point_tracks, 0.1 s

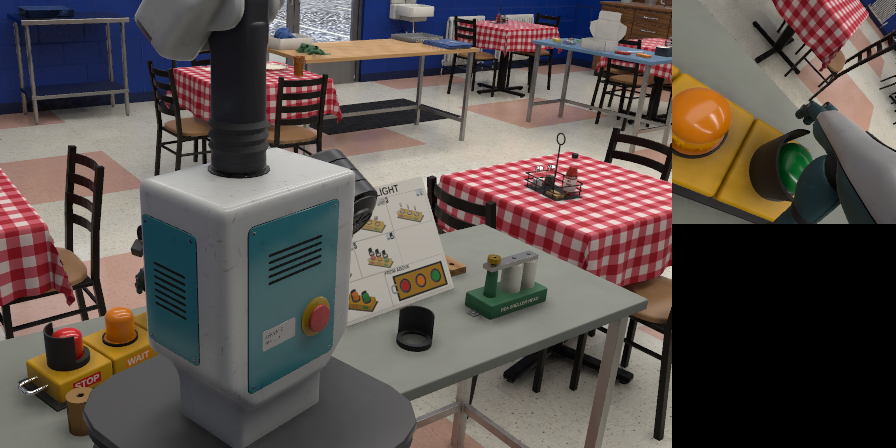R -370 171 1599, 6 95 30, -71 -17 68, 96, tips 15 -36 107, 21 129 107, 4 130 108, -12 131 104, -31 124 84. Base. Camera 854, 4 -93 -37
0: (154.8, 250.1, 1.563)
1: (177.6, 309.6, 1.559)
2: (147.6, 296.5, 1.638)
3: (0.015, -0.036, 0.107)
4: (0.021, 0.129, 0.107)
5: (0.004, 0.130, 0.108)
6: (-0.012, 0.131, 0.104)
7: (-0.031, 0.124, 0.084)
base: (0.000, 0.000, 0.000)

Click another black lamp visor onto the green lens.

0: (154.7, 253.7, 1.569)
1: (178.2, 312.5, 1.559)
2: (148.8, 301.8, 1.641)
4: (0.021, 0.130, 0.107)
7: (-0.031, 0.125, 0.083)
